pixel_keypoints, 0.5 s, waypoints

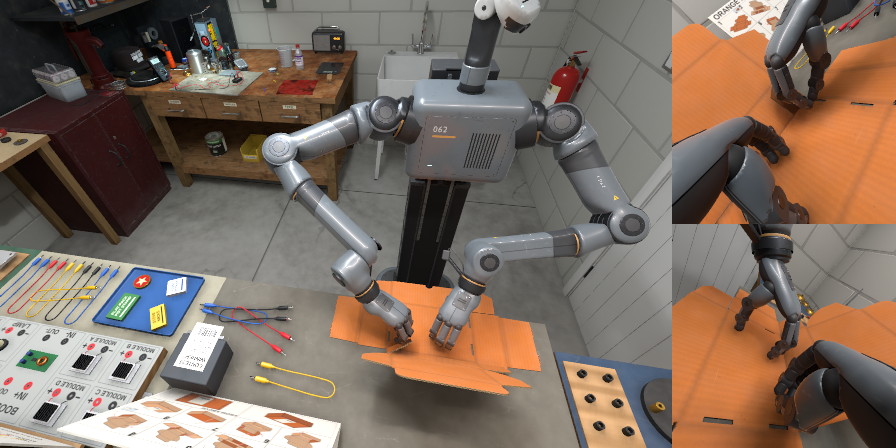R 161 274 849, 19 76 62, 80 24 -55, 0, tips 18 46 119, 25 59 123, 6 60 123, -14 62 121. L 287 276 859, 1 73 68, 61 -54 58, 65, tips 17 -5 123, 27 -86 125, 6 -86 125, -16 -86 121. Base. Camera 831, -4 -71 -70

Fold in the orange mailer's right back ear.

R563609468557646479572657464t499482505i500506502m500505501r500505500 L616618512610643504600671513t502486500i500500500m500500500r500500500 B500500500
